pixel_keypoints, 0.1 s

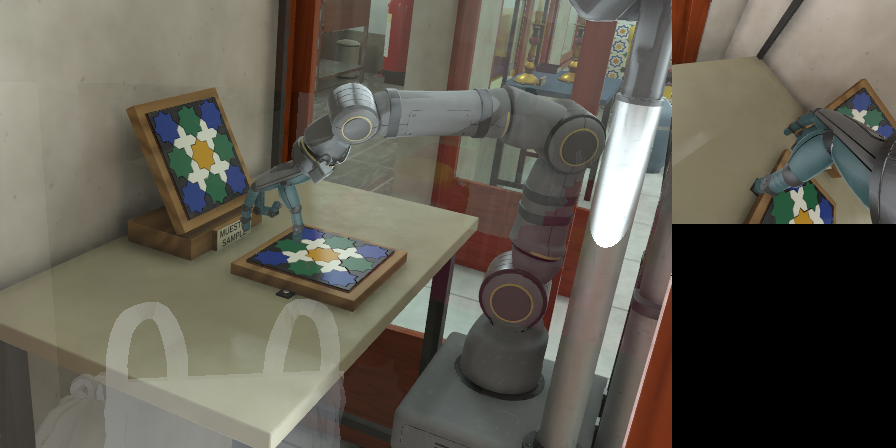R -95 9 1041, -8 93 37, -92 -21 33, 48, tips 13 -2 104, 13 81 105, 6 36 62. Base. Camera 533, 8 -93 -37

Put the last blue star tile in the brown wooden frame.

done
